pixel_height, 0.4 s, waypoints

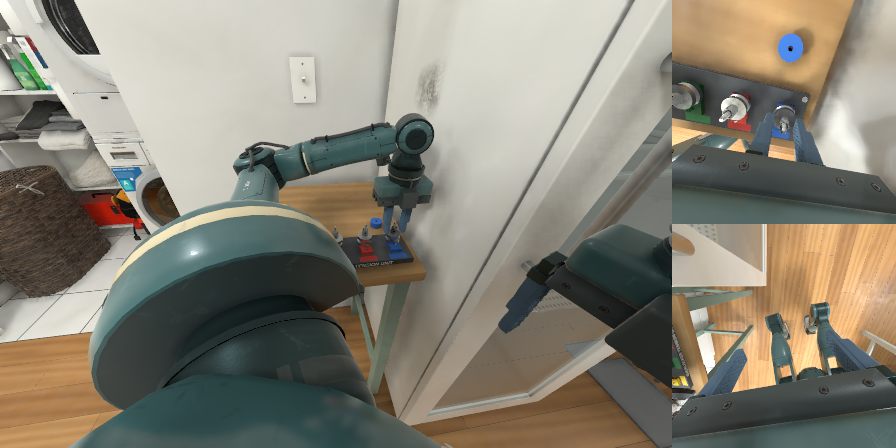R 205 213 72, 0 100 0, 43 0 -90, 110. L 137 315 421, 0 100 0, 99 0 14, 28. Base. Head 65 36. Camera 380, 0 59 81, 100 0 0

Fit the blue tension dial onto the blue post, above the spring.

L391208099500500500518 B500500500 E500500
